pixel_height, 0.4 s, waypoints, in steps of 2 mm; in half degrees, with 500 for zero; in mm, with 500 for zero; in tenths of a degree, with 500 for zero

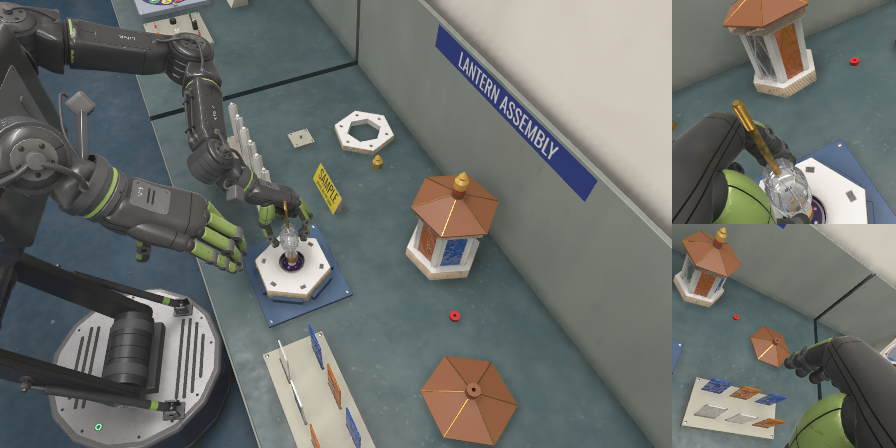R -184 530 362, 0 100 0, 100 0 10, 96, tips 15 -12 123, 21 106 124, 4 106 125, -13 107 122, -28 104 102. L -97 836 603, 13 93 -34, -93 0 -37, 40, tips 15 -19 124, 24 -75 126, 6 -74 125, -10 -41 66, -22 -39 59. Base. Camera 1731, 0 80 61, 100 0 0

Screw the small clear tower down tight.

R189250600500500500500 L287237447501412500499t500500500i500500500r500501500l500500500 B500500500
